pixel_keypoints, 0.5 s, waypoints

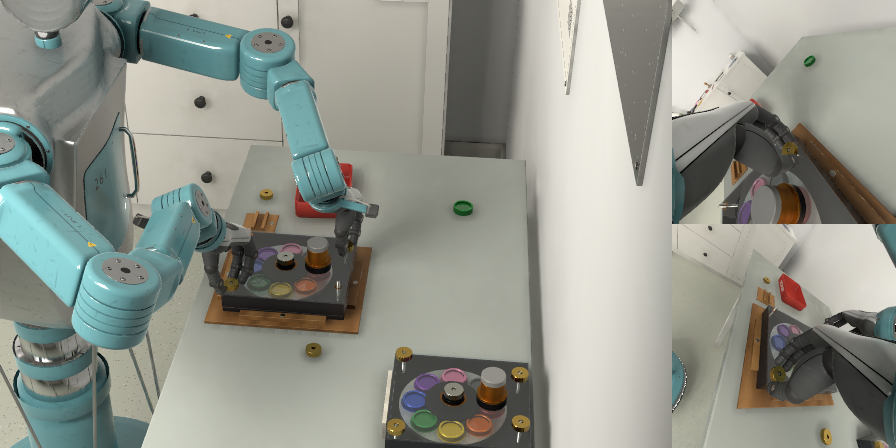R -170 91 1790, 1 83 56, 59 -45 66, 27, tips 15 26 124, 24 67 125, 7 68 125. L 16 32 1875, 1 83 56, -26 55 -80, 16, tips 15 -31 124, 24 -62 125, 6 -62 124. Base. Camera 1150, -1 -82 -57

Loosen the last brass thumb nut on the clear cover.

R389491500388593502401575499t500505500i499497500m500494500 L509436500504536500513516501t500503500i500497500m500498500 B500500500
